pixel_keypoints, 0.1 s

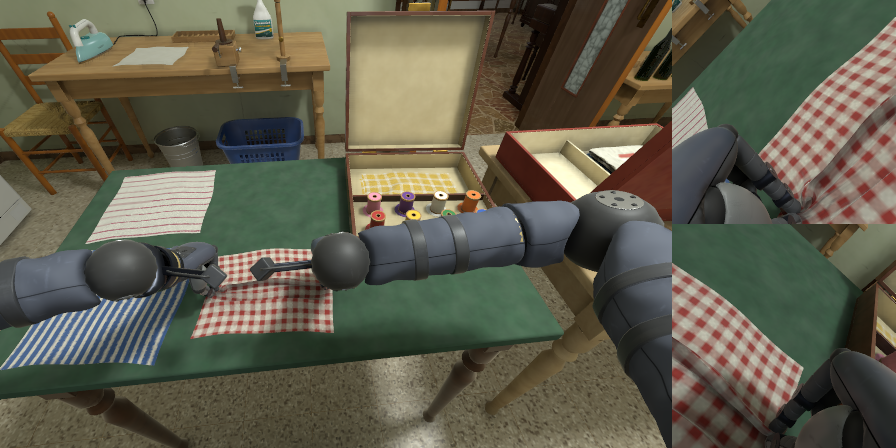R -22 108 596, 0 69 72, -12 -72 69, 0, tips 14 38 125, 17 51 125, 6 45 63, -10 42 57, -22 41 51. L -233 119 586, 0 70 72, -10 71 -69, 0, tips 12 -36 124, 18 -47 124, 6 -45 63, -10 -42 56, -22 -42 51. Base. Head 2 45. Camera 1321, 0 -71 -71

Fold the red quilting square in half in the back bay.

R486516489t503520493i503484493m500500500r499501499l500500500 L354525488374594490378581490t504483494i503517492m500500500r500499499l501501500 B500500500
